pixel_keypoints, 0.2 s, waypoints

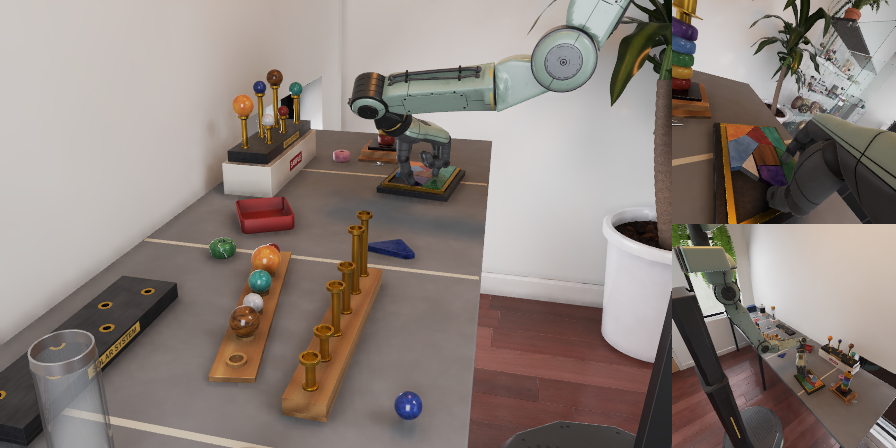R 191 -110 1334, 11 80 59, 89 -35 30, 26, tips 20 25 149, 20 87 150, 8 53 87, -14 49 78. Base. Camera 452, 0 -92 -38

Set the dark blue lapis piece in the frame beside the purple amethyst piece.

R584344497576423496595412498t500500500i500500500m500500501r500500501 B500500500
